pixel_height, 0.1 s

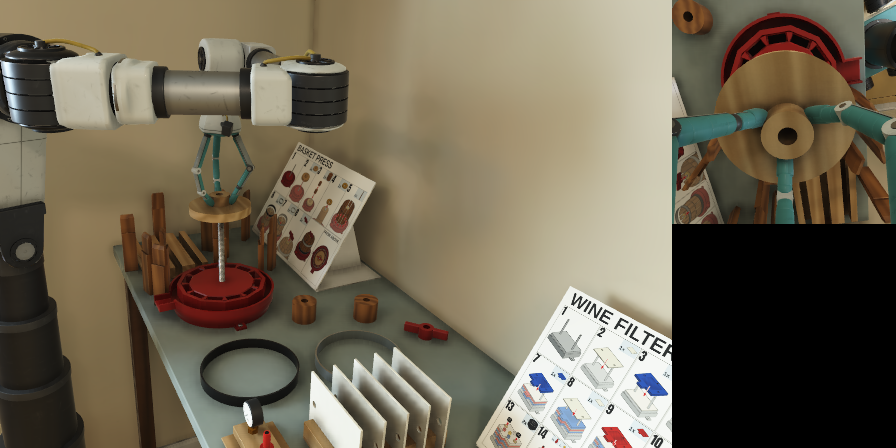R -225 418 1161, -1 100 -1, -99 0 17, 35, tips 0 -22 198, 22 13 199, -20 13 199. Base. Camera 674, 2 37 93, 100 -6 0

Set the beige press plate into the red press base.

R220201249501500500485t500524492i466480485m534484486 B500500500
